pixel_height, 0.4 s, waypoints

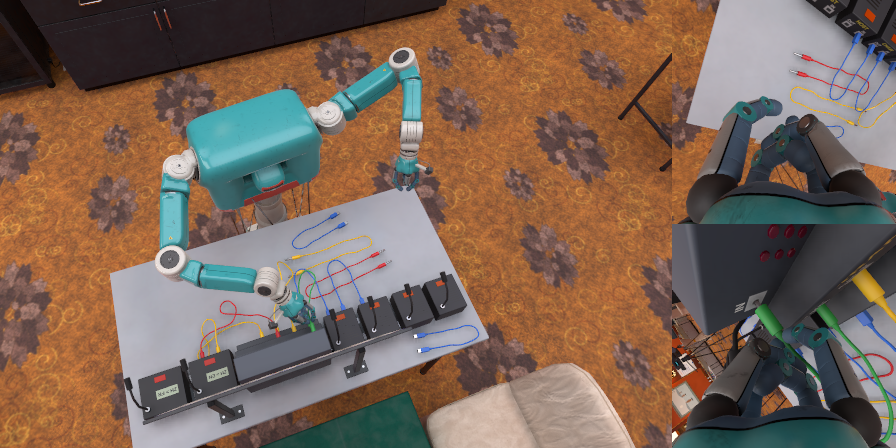R -66 1466 420, 58 74 -33, -6 44 90, 0, tips 0 18 96, 7 0 122, 0 -16 67, -8 0 122. L 258 1366 863, 1 91 -42, 0 -42 -91, 0, tips 0 -18 96, 12 0 123, 0 16 67, -12 0 123. Base. Camera 1659, 1 88 47, 100 -1 0

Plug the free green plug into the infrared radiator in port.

R309321194500500500500t500506490i492500496m500500508r507501497 L404187293t500494489i500500500m500500508r500500500 B500500500
